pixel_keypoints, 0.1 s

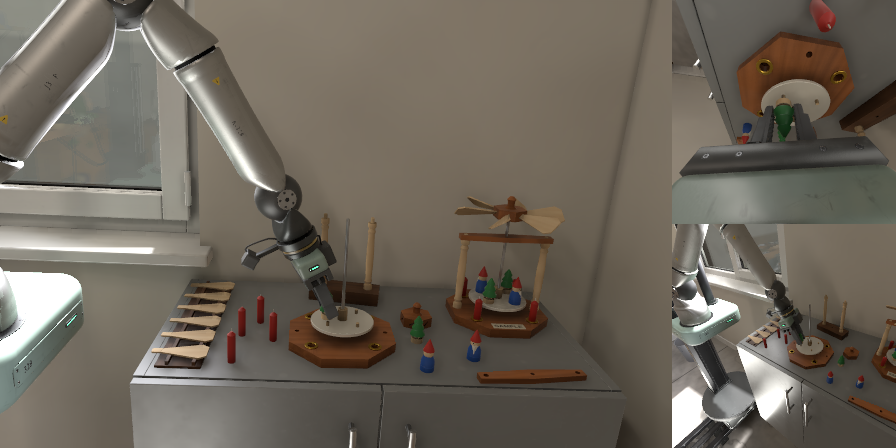R -14 147 948, 35 86 37, -30 -27 92, 27. Camera 492, 5 -96 -29

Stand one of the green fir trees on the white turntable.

R466538500493626513489619488
